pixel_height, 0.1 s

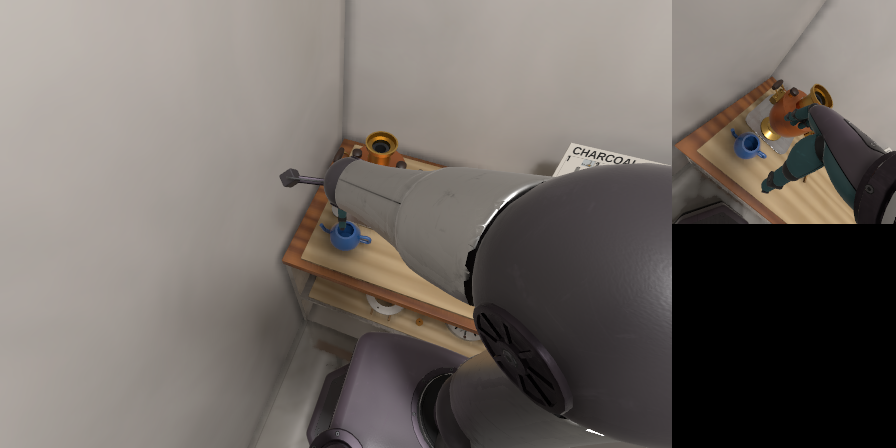R 24 563 393, 0 100 0, 16 0 99, 96, tips 15 -12 123, 21 106 124, 4 106 125, -13 107 122, -28 105 102. Base. Camera 857, 0 86 51, 100 0 0

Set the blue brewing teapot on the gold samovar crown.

R350220254501541500500t500500500i501500500m500500500r501500500l500500500 B500500500
